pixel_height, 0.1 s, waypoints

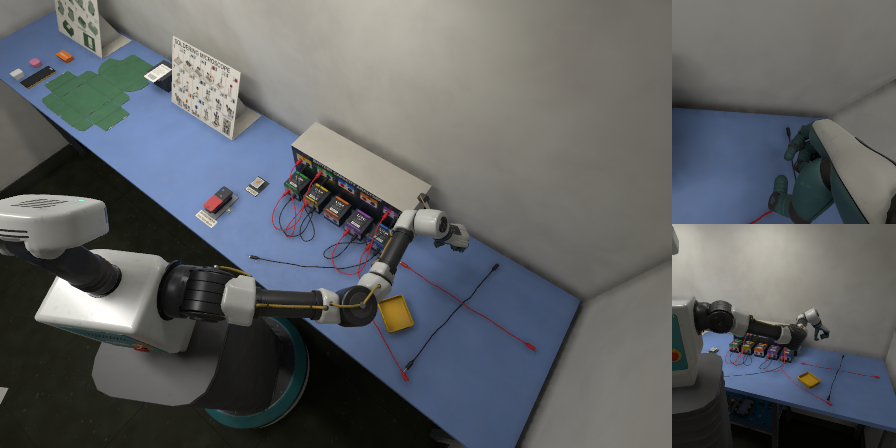R 334 1044 499, -1 100 -4, 97 2 22, 11, tips 18 29 106, 17 65 108, 6 43 74, -10 40 66, -22 39 59. Base. Camera 1207, -2 87 49, 100 3 0

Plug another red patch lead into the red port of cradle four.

R447244161500500500501t500499500i500500500m500500499r500500500l500500499 B500501500
